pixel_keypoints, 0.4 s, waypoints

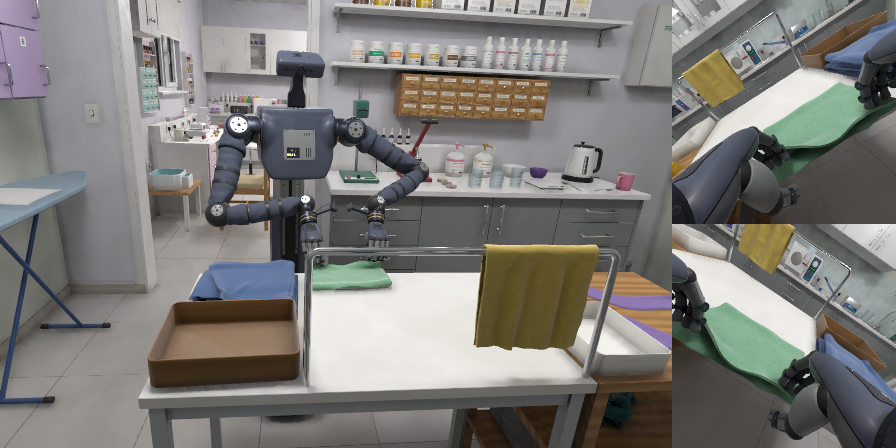R -58 129 1483, 12 98 15, 15 13 -98, 34, tips 15 22 124, 21 71 125, 4 71 125, -12 72 122, -28 74 109. L 119 126 1511, -16 98 9, -12 -11 99, 35, tips 15 -22 124, 21 -72 125, 4 -72 126, -12 -72 122, -27 -74 109. Base. Camera 614, 4 -95 -31

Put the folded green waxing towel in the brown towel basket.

R478504511482552506484556507t500500500i500500500m500500500r500500500l500500500 L536497520530545512533547512t500500500i500500500m500500500r500501499l500500500 B500500500
